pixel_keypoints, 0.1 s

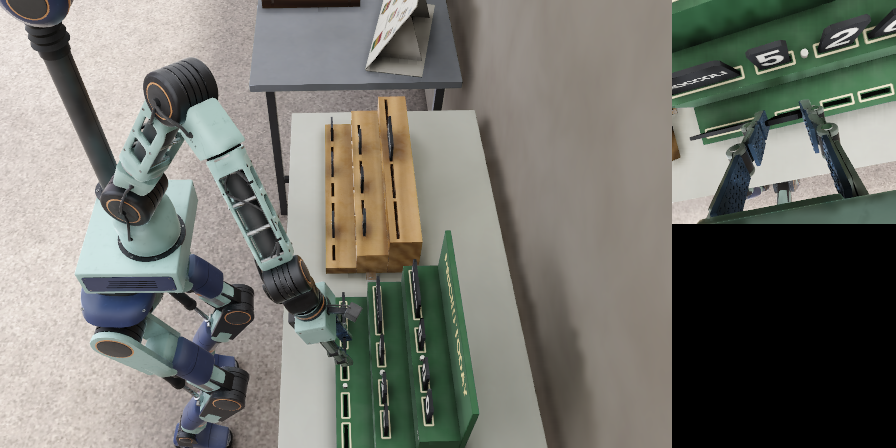R 15 248 1293, 35 55 76, 2 80 -60, 43. Base. Camera 1310, -1 -61 -79

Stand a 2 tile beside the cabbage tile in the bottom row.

R485644504506665502507702505 B500500500
